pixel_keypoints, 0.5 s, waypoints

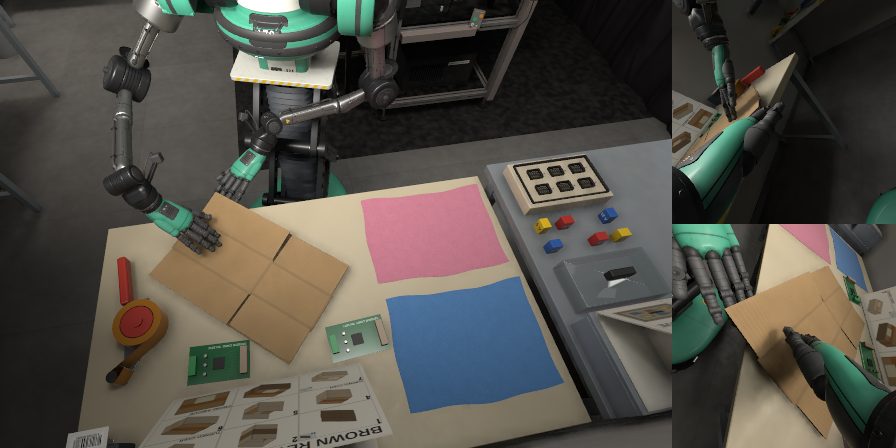R -413 18 1013, -23 47 85, 94 34 7, 29, tips 56 104 74, 26 140 101, 4 154 101, -18 145 97, -40 121 88. L -282 -113 1149, -11 61 78, 66 -54 52, 30, tips 56 -104 74, 27 -144 97, 5 -154 102, -17 -143 100, -40 -121 88. Base. Camera 1711, 0 -51 -86

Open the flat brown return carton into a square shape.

R344477508341505506355513507t500500500i501505494m502494507l499502497 L404398490413437490400449490t500501500i500500500m500498496r498495493l500498497 B500500500
